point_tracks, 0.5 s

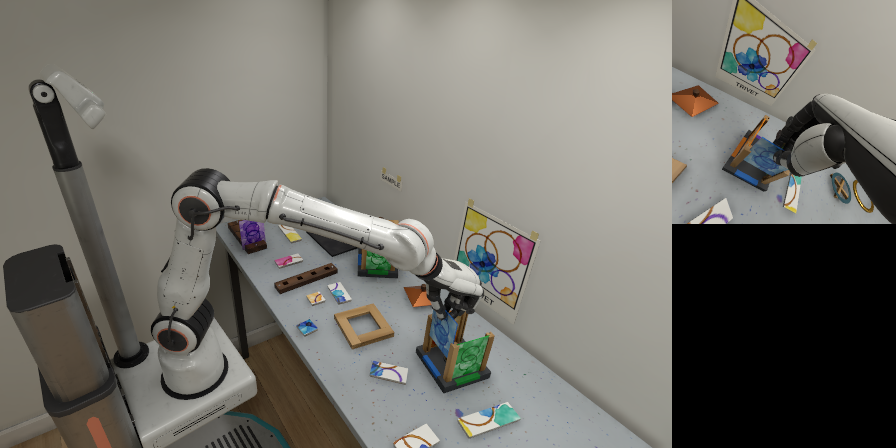R 271 216 1004, 5 84 54, 93 -23 28, 0, tips 21 57 177, 34 76 178, 9 76 178, -14 61 80, -31 59 72. Base. Camera 903, 2 -86 -51
0: (449.8, 272.9, 0.939)
1: (441.3, 311.7, 1.001)
2: (448.3, 309.4, 1.006)
3: (0.021, 0.057, 0.177)
4: (0.034, 0.076, 0.178)
5: (0.009, 0.076, 0.178)
6: (-0.014, 0.061, 0.080)
7: (-0.031, 0.059, 0.072)
base: (0.000, 0.000, 0.000)

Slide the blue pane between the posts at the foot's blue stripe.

0: (445.8, 292.8, 0.968)
1: (437.7, 329.3, 1.030)
2: (444.5, 326.9, 1.036)
3: (0.021, 0.070, 0.172)
4: (0.032, 0.070, 0.176)
5: (0.008, 0.069, 0.175)
6: (-0.015, 0.060, 0.079)
